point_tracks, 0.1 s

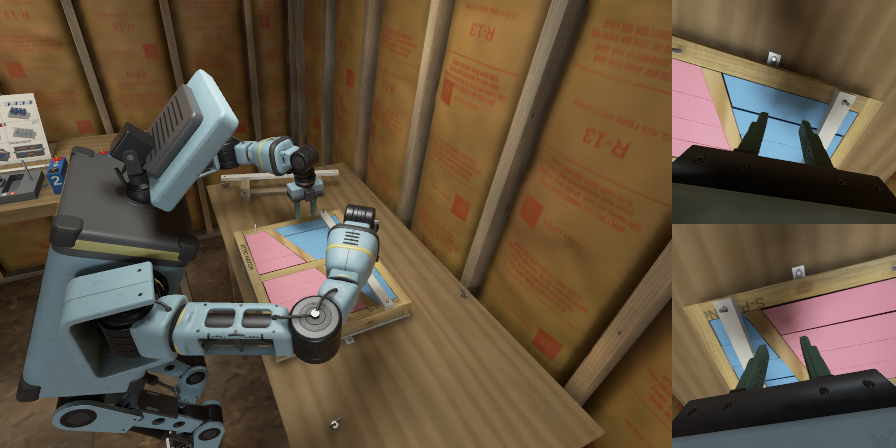R 49 158 1023, -4 81 59, -91 22 -35, 44. L -105 -35 1283, -4 80 59, 89 -25 39, 44. Base. Camera 843, 4 -81 -59
0: (355.9, 246.9, 0.952)
1: (363.1, 277.6, 1.034)
2: (342.2, 283.9, 1.012)
10: (304.1, 182.4, 1.212)
11: (313.0, 210.6, 1.296)
12: (295.8, 215.1, 1.271)
base: (0.000, 0.000, 0.000)

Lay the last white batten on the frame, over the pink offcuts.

0: (355.5, 242.7, 0.943)
1: (362.8, 274.0, 1.025)
2: (341.7, 280.3, 1.002)
10: (294.7, 176.5, 1.241)
11: (303.3, 203.8, 1.328)
12: (287.6, 209.3, 1.297)
